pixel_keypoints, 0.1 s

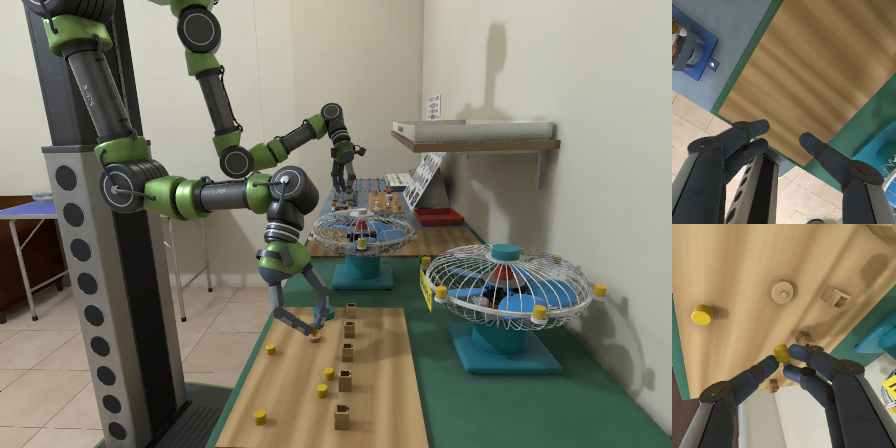R -41 167 683, 43 90 -12, 87 -37 32, 6, tips 0 -14 145, 12 13 146, -12 5 145. L 28 -118 1319, 3 97 25, 45 21 -87, 32, tips 0 25 145, 12 -24 146, -12 -24 146. Base. Camera 407, -3 -97 -25

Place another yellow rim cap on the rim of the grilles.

R466506538492599545501591544t500503499i500495498m500500500 L506390500512447497503444503t500500500i500500500m500500500 B500500500
